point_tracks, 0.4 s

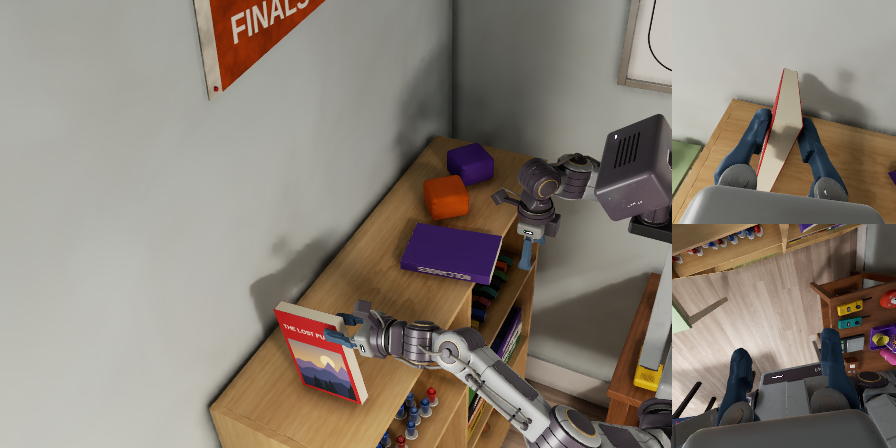R 393 54 1441, 10 77 63, 51 -58 63, 72. L 3 189 1310, -80 -5 60, 51 -58 63, 26. Base. Camera 1189, -10 -77 -63
0: (535.7, 202.6, 1.365)
1: (523.2, 263.9, 1.412)
2: (538.6, 236.0, 1.470)
10: (392.5, 336.3, 1.238)
11: (342.9, 318.2, 1.324)
12: (330.2, 335.1, 1.295)
base: (0.000, 0.000, 0.000)

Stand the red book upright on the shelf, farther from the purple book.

0: (535.6, 202.7, 1.365)
1: (523.1, 264.0, 1.412)
2: (538.5, 236.0, 1.470)
10: (413.9, 351.9, 1.233)
11: (359.8, 338.0, 1.312)
12: (354.2, 345.7, 1.299)
